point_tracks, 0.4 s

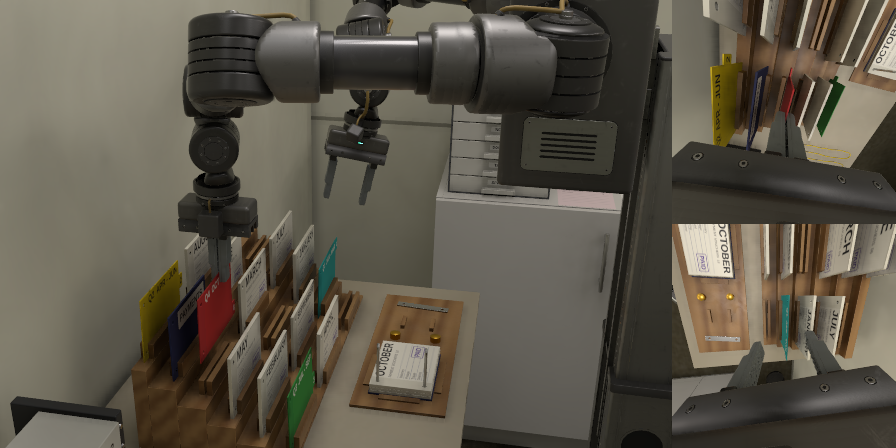R 17 -55 1607, -22 93 30, -97 -19 -13, 57. L -178 75 1329, -1 92 38, 98 9 -18, 1. Base. Camera 830, 0 -92 -38
0: (358.6, 131.7, 1.571)
1: (364.1, 197.4, 1.612)
2: (324.1, 189.6, 1.602)
10: (216.5, 199.1, 1.283)
11: (226.1, 272.2, 1.327)
12: (213.3, 270.9, 1.331)
base: (0.000, 0.000, 0.000)

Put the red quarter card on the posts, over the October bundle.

0: (359.4, 130.1, 1.545)
1: (370.2, 201.5, 1.590)
2: (304.8, 182.8, 1.552)
10: (212.0, 157.8, 1.275)
11: (231.4, 230.5, 1.323)
12: (218.6, 231.4, 1.325)
